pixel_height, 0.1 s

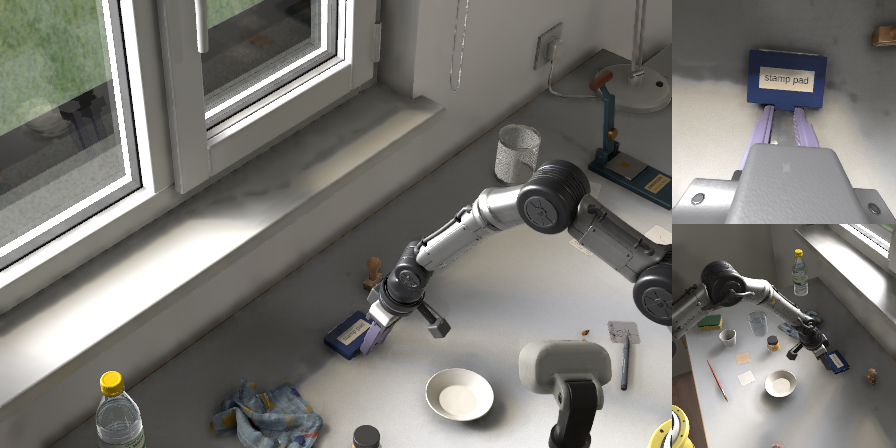R 87 1383 1270, -23 95 22, 68 0 74, 23. Camera 1405, 1 66 75, 100 -2 0

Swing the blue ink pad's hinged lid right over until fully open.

R373340025496500496477
